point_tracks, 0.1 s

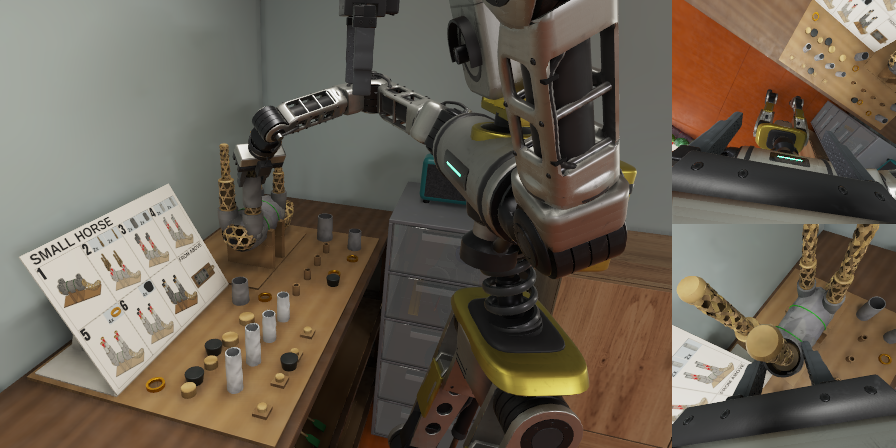R -212 -111 1166, -34 50 80, 87 -17 47, 47. L 27 -187 596, -3 92 40, -5 -40 91, 110. Base. Camera 648, 3 -92 -40
0: (260.5, 148.8, 1.070)
1: (237.8, 180.6, 1.150)
2: (263.1, 177.2, 1.182)
10: (361.2, -27.8, 0.548)
11: (351.9, 72.6, 0.655)
12: (361.0, 84.3, 0.536)
base: (0.000, 0.000, 0.000)

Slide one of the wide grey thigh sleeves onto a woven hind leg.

0: (260.8, 156.8, 1.078)
1: (238.6, 187.7, 1.158)
2: (262.9, 184.4, 1.189)
10: (361.2, -27.7, 0.548)
11: (351.9, 72.7, 0.655)
12: (361.0, 84.4, 0.536)
